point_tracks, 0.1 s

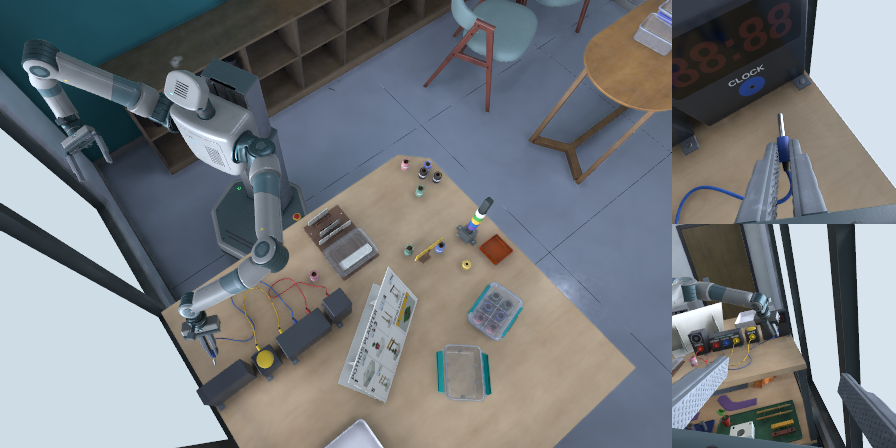R -944 -215 1729, 51 85 -16, -84 53 14, 128. L -467 484 1676, 13 79 59, -97 22 -7, 13. Base. Camera 1786, -2 -41 -91
0: (81.3, 143.2, 1.748)
1: (108.5, 157.9, 1.719)
2: (79.7, 178.5, 1.739)
10: (202.1, 330.0, 1.605)
11: (207.7, 351.6, 1.675)
12: (216.2, 349.5, 1.677)
base: (0.000, 0.000, 0.000)

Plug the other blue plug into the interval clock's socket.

0: (81.2, 143.2, 1.748)
1: (108.5, 157.9, 1.719)
2: (79.7, 178.5, 1.740)
10: (200.9, 334.4, 1.603)
11: (210.7, 355.2, 1.673)
12: (215.8, 353.1, 1.676)
